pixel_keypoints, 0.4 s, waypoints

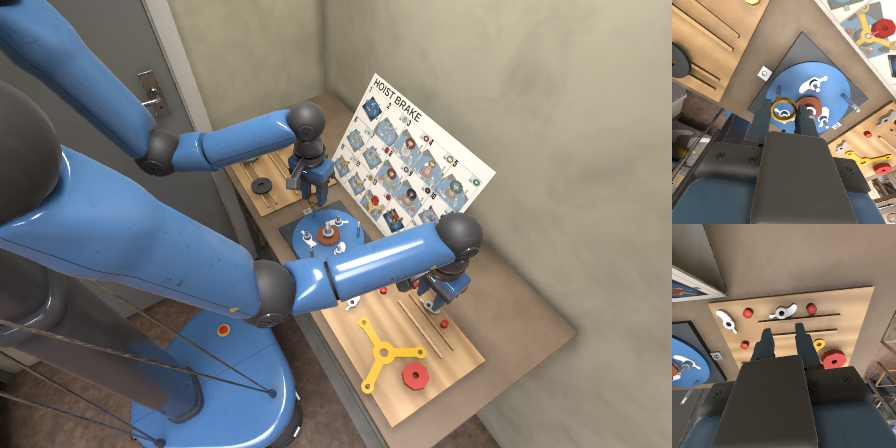R 200 153 767, 1 60 80, 59 64 -49, 32. L -53 -67 897, 2 60 80, 85 41 -34, 36. Base. Camera 790, -1 -60 -80

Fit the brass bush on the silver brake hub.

R606564500584591502603623498 L488436460499494467481482463 B500500500
